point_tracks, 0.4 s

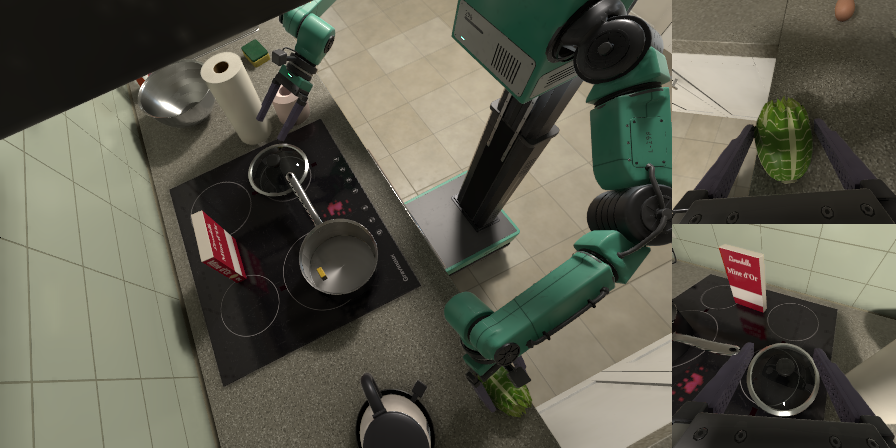R -161 -245 826, -52 76 38, -66 -64 39, 80. L 338 329 657, 49 75 43, -79 60 -14, 80. Camera 1733, -14 -40 -90
0: (293.4, 80.3, 0.781)
1: (282.5, 135.6, 0.807)
2: (259.2, 114.5, 0.846)
10: (487.7, 353.4, 0.605)
11: (487.2, 405.5, 0.650)
12: (523.3, 371.9, 0.664)

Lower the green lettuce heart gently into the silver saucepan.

0: (293.6, 80.3, 0.781)
1: (282.6, 135.6, 0.807)
2: (259.3, 114.4, 0.846)
10: (488.4, 355.2, 0.615)
11: (487.5, 406.5, 0.660)
12: (523.2, 373.5, 0.674)
